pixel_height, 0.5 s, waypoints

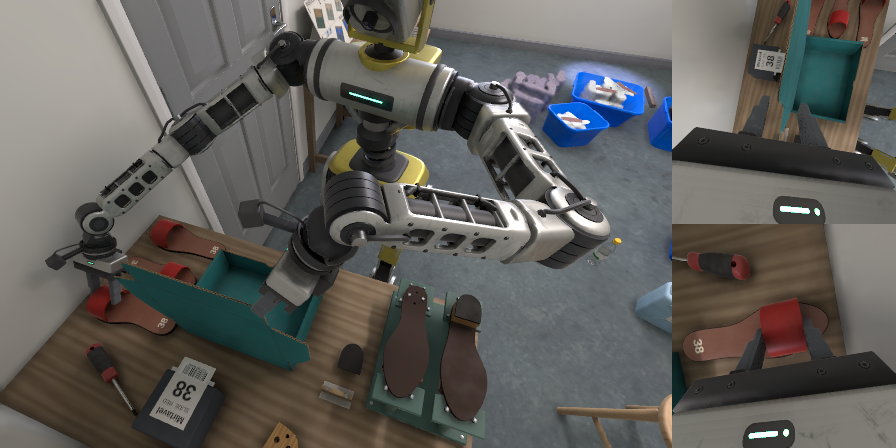R -565 733 347, -16 87 -47, -95 0 31, 50. L -91 419 200, -54 84 -6, 30 26 92, 40. Base. Camera 780, 1 79 62, 100 -1 0

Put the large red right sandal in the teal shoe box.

R098273110500500500490 L269294361 B500500500
